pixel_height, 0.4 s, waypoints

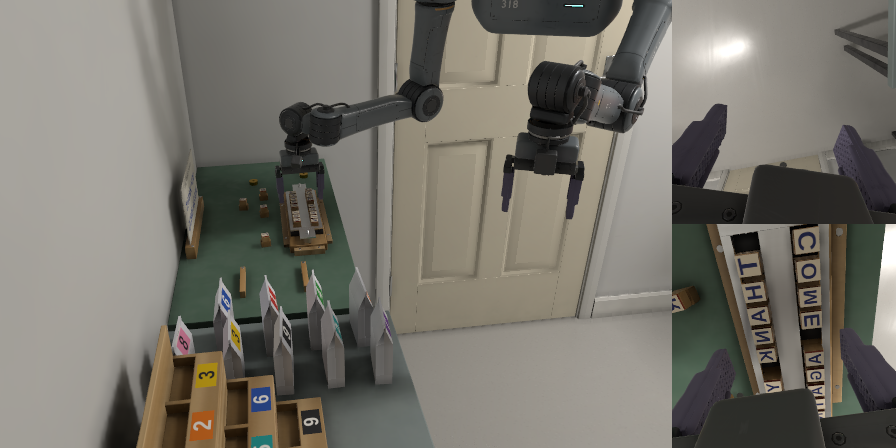R -108 696 1416, -1 100 0, 98 1 18, 92. L 335 482 920, 0 100 0, -95 0 30, 94. Base. Camera 773, -1 48 87, 100 2 0

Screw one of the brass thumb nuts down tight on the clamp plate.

R283182081501442500460 L537205291 B500500500
